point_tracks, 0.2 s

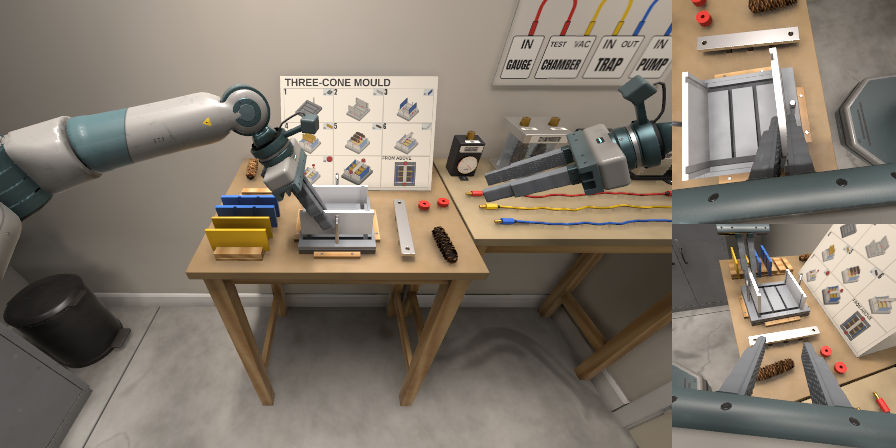R 285 -70 522, -74 22 63, 42 -58 70, 50. L -22 -7 601, 47 67 57, 0 64 -76, 8. Base. Head 0 40. Camera 458, 0 -76 -65
0: (575.6, 161.3, 0.446)
1: (490.7, 194.5, 0.497)
2: (492.4, 175.6, 0.546)
10: (292.6, 175.5, 0.533)
11: (324.3, 223.8, 0.590)
12: (324.7, 215.2, 0.612)
base: (0.000, 0.000, 0.000)
head: (0.001, 0.699)

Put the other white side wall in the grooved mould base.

0: (576.0, 161.3, 0.445)
1: (491.0, 194.6, 0.497)
2: (492.7, 175.7, 0.546)
10: (293.0, 177.4, 0.535)
11: (324.6, 224.1, 0.595)
12: (324.8, 218.0, 0.611)
head: (0.000, 0.700)
